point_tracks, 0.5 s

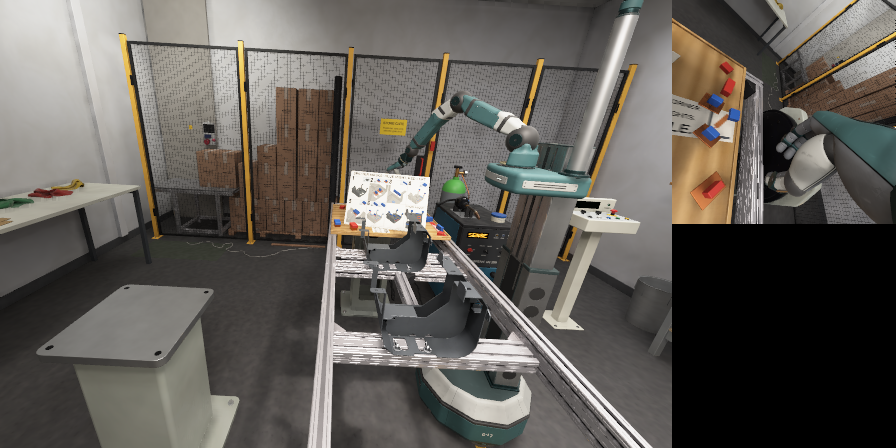R 357 -265 1761, 9 86 50, -77 -25 58, 33, tips 15 23 124, 21 71 126, 4 71 125. Base. Camera 517, 5 -94 -34
0: (391.9, 162.4, 1.702)
1: (395.5, 181.6, 1.746)
2: (388.0, 180.2, 1.777)
3: (0.015, 0.023, 0.124)
4: (0.021, 0.071, 0.126)
5: (0.004, 0.071, 0.125)
base: (0.000, 0.000, 0.000)

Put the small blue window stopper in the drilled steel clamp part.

0: (392.3, 162.3, 1.703)
1: (395.9, 181.5, 1.747)
2: (388.4, 180.1, 1.778)
3: (0.015, 0.022, 0.125)
base: (0.027, 0.001, 0.072)
